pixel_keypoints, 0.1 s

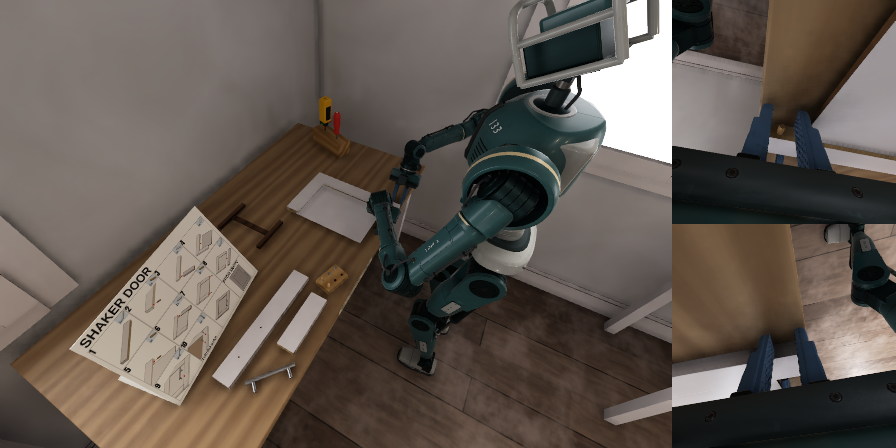R 248 -97 1284, -23 87 44, 87 39 -31, 24. L 189 -23 1220, 23 25 94, -87 -39 31, 24. Base. Camera 1719, 2 -66 -75

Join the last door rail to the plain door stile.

R570421500 L545475494
